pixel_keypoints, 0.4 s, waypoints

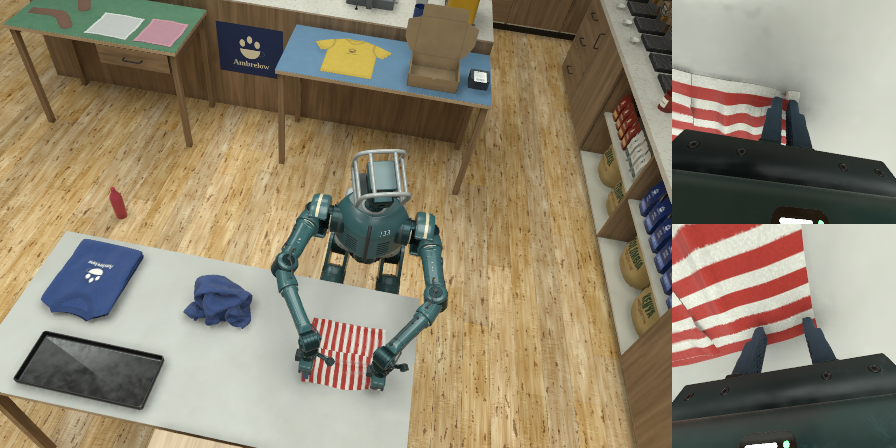R -106 536 1915, -7 66 74, -19 72 -66, 46. L 144 588 1904, -8 66 75, -17 73 -66, 7. Base. Camera 2618, 7 -66 -75

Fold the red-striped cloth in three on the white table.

R472694504472704504469728504 L543715501538740503538734499 B500500500
